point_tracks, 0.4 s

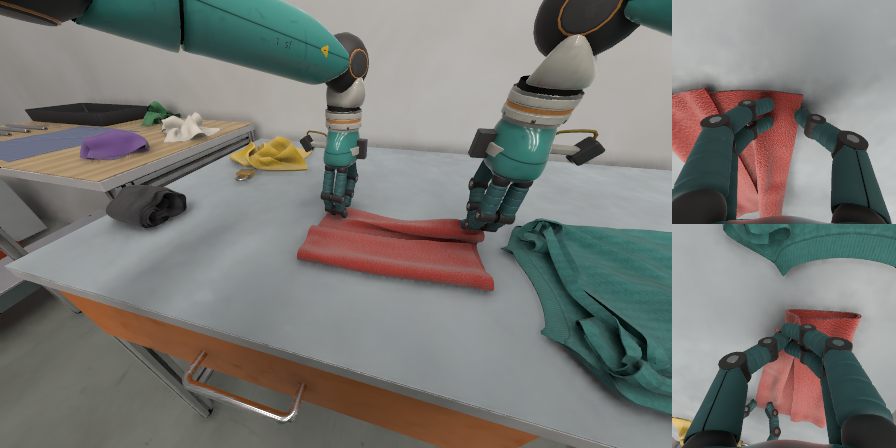R 214 -9 346, 2 72 69, -17 68 -71, 0, tips 0 -4 145, 12 6 145, -12 7 146. L 14 -40 460, 1 82 57, 43 -52 74, 23, tips 0 20 145, 12 -19 147, -12 -19 147. Base. Head 14 35. Camera 410, 0 -81 -58
0: (515.8, 141.8, 0.263)
1: (471.8, 213.2, 0.353)
2: (475.3, 221.9, 0.339)
3: (0.000, -0.004, 0.145)
4: (0.012, 0.006, 0.145)
5: (-0.012, 0.007, 0.146)
10: (342.3, 143.9, 0.392)
11: (346.0, 199.2, 0.476)
12: (337.6, 208.6, 0.444)
13: (0.000, 0.020, 0.145)
14: (0.012, -0.019, 0.147)
15: (-0.012, -0.019, 0.147)
base: (0.000, 0.000, 0.000)
head: (0.249, 0.619)

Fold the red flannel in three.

0: (515.7, 142.1, 0.263)
1: (471.8, 213.4, 0.353)
2: (475.3, 222.0, 0.339)
3: (0.000, 0.022, 0.129)
4: (0.012, -0.014, 0.135)
5: (-0.012, -0.013, 0.135)
10: (342.3, 146.6, 0.394)
11: (346.0, 201.1, 0.478)
12: (337.6, 210.6, 0.447)
13: (0.000, 0.021, 0.146)
15: (-0.012, -0.019, 0.146)
head: (0.251, 0.621)
